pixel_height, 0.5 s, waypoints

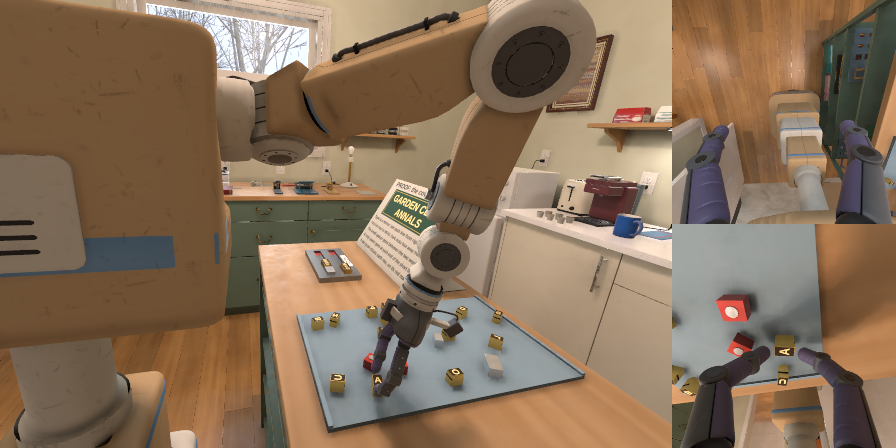R 92 376 424, -30 95 0, -2 0 -100, 31, tips 0 -24 145, 0 24 146. L -542 135 711, 0 100 0, 96 0 28, 126, tips 0 75 146, 0 -74 147. Base. Camera 416, 2 27 96, 100 -6 0

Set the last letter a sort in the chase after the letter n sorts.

R378378032500500500487t500506500i500492499 L095181281500500500500 B500500500
